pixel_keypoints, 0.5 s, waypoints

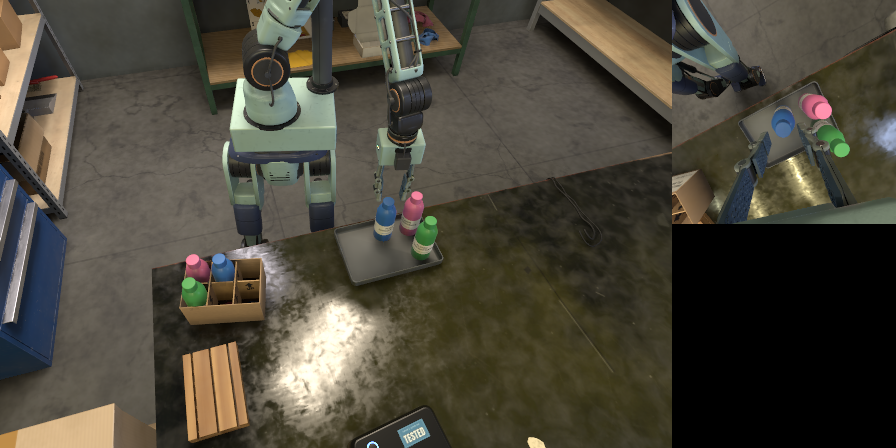R 137 -80 1008, -2 60 80, 100 -5 6, 48. Base. Camera 1747, 2 -60 -80

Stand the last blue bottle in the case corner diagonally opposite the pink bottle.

R558415528538465525565463525 B500500500
